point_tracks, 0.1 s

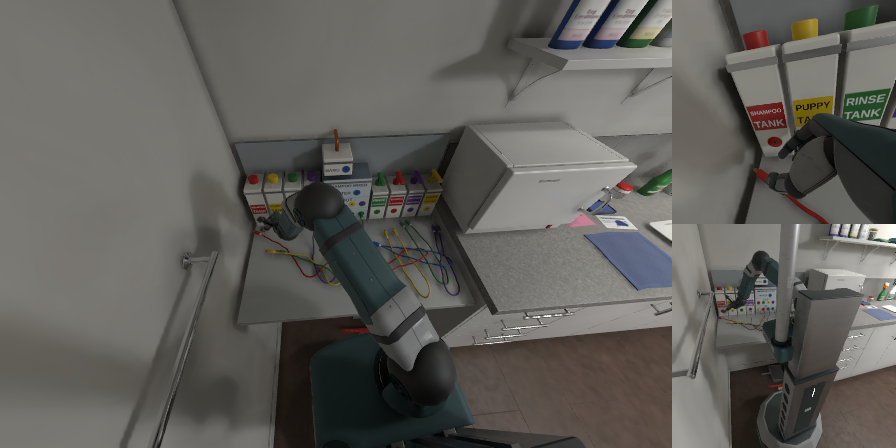R -307 9 959, -75 37 55, 18 -68 71, 14, tips 15 27 124, 15 67 126, 6 43 74. Base. Head -10 49. Camera 1661, 0 -65 -76
0: (280.5, 214.2, 0.893)
1: (261.5, 227.8, 0.947)
2: (264.8, 222.4, 0.971)
3: (0.015, 0.027, 0.124)
4: (0.015, 0.067, 0.126)
5: (0.006, 0.043, 0.074)
base: (0.000, 0.000, 0.000)
head: (-0.169, 0.861)

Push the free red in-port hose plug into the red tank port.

0: (278.7, 211.6, 0.896)
1: (263.0, 227.1, 0.958)
2: (265.2, 221.2, 0.980)
4: (0.015, 0.067, 0.125)
head: (-0.171, 0.861)
